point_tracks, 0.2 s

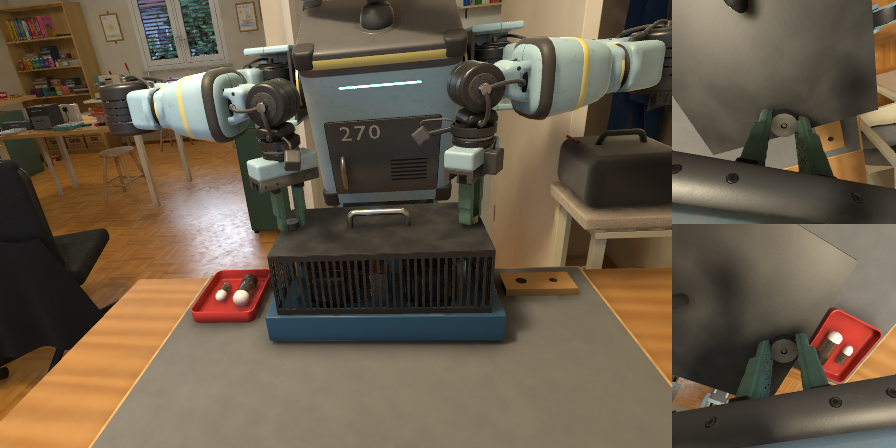R -80 -6 774, 10 91 41, -84 29 -46, 26. L 228 -19 730, 10 91 41, 61 -38 69, 26. Base. Camera 691, -9 -91 -41
0: (280.6, 155.2, 0.725)
1: (301.6, 216.3, 0.784)
2: (279.0, 223.7, 0.763)
10: (471.9, 142.6, 0.681)
11: (474.5, 207.3, 0.746)
12: (463.9, 217.0, 0.714)
base: (0.000, 0.000, 0.000)

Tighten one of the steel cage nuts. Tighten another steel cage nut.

0: (280.7, 155.2, 0.725)
1: (296.0, 219.2, 0.775)
2: (284.9, 220.7, 0.773)
10: (471.8, 142.6, 0.681)
11: (473.8, 210.6, 0.734)
12: (464.8, 213.6, 0.726)
